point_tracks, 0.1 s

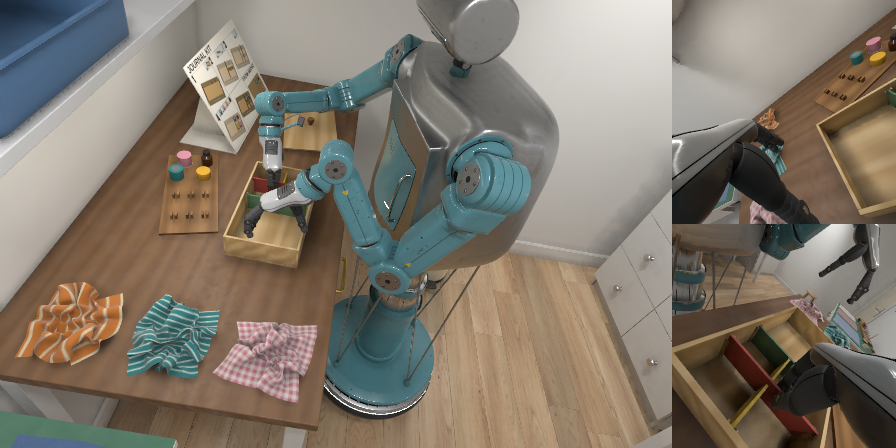R -176 -117 1224, -8 66 74, 3 75 -66, 0, tips 14 40 125, 18 54 125, 4 52 125. L -128 10 929, -13 70 70, 98 -2 20, 96, tips 15 12 123, 21 -106 124, 4 -106 125. Base. Camera 853, 14 -70 -70
0: (273.4, 149.7, 1.135)
1: (274.6, 180.2, 1.231)
2: (274.2, 184.9, 1.217)
3: (0.014, 0.040, 0.125)
4: (0.018, 0.054, 0.125)
5: (0.004, 0.052, 0.125)
10: (278.4, 185.7, 0.845)
11: (302.8, 227.0, 0.940)
12: (249.7, 228.0, 0.918)
13: (0.015, 0.012, 0.123)
14: (0.021, -0.106, 0.124)
15: (0.004, -0.106, 0.125)
base: (0.000, 0.000, 0.000)

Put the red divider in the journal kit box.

0: (273.4, 151.3, 1.138)
1: (274.6, 181.5, 1.234)
2: (274.1, 186.3, 1.221)
3: (0.012, 0.063, 0.115)
4: (0.019, 0.039, 0.118)
5: (0.005, 0.043, 0.120)
10: (278.5, 185.7, 0.845)
11: (302.9, 227.0, 0.940)
12: (249.8, 228.0, 0.917)
